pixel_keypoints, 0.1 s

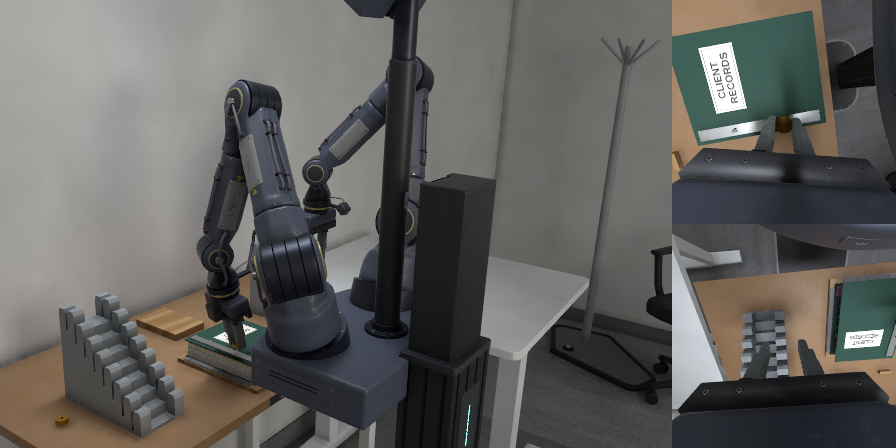R -53 84 1681, -4 96 27, -57 20 -80, 40. L -220 260 1470, 14 90 41, 65 23 -73, 22. Base. Camera 746, 4 -96 -27

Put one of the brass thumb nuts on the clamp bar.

R480480500 L389606501403677506399673495 B500500500
